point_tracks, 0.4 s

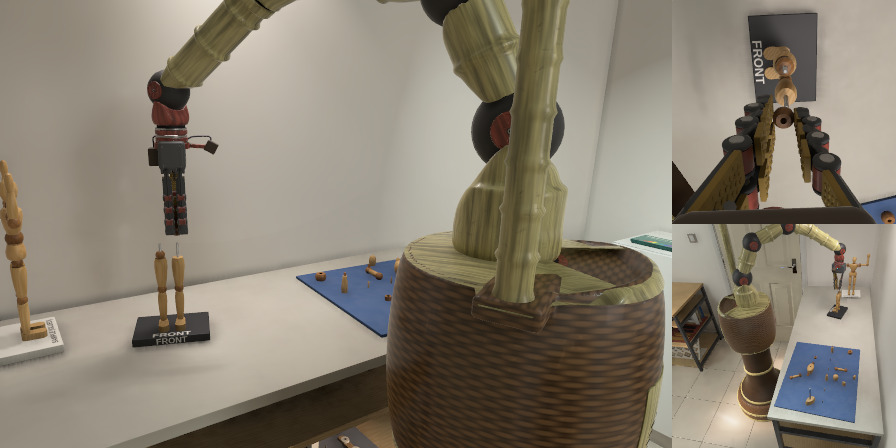R -343 0 1084, -2 97 24, -27 -24 93, 18. Base. Camera 1341, 3 -97 -24
0: (172.4, 167.4, 1.055)
1: (175.4, 225.1, 1.066)
2: (175.9, 220.9, 1.101)
base: (0.000, 0.000, 0.000)

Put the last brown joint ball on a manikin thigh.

0: (173.5, 167.8, 1.057)
1: (176.6, 224.4, 1.077)
2: (176.8, 222.1, 1.096)
